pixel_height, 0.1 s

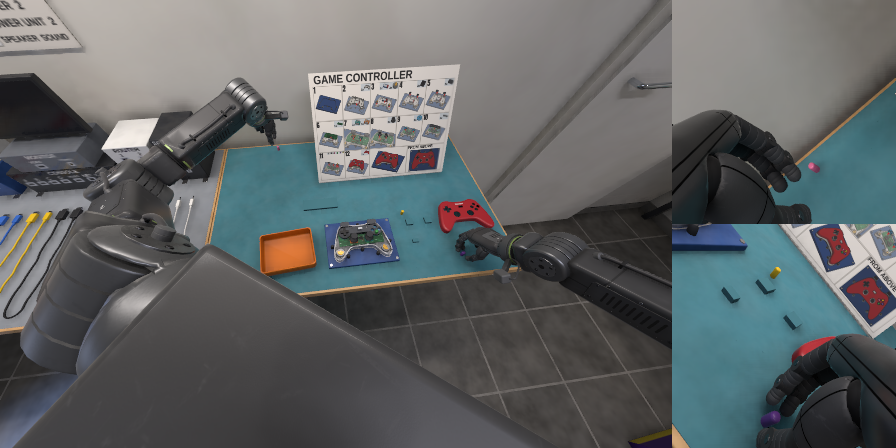R 342 548 243, 0 100 0, -38 0 93, 17, tips 12 24 105, 20 54 106, 5 54 105, -8 33 55, -18 33 50. L -202 464 595, 0 100 0, 12 0 -99, 17, tips 13 -24 104, 20 -54 105, 5 -54 105, -8 -34 56, -18 -33 50. Base. Head 29 59. Camera 566, 0 86 52, 100 0 0

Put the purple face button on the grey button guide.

R464252018500500500497t500504500i500496500m500498500r500500500l499500499 L271138102500500500501t500500500i500500500m500501500r500500500l500500500 B500500500
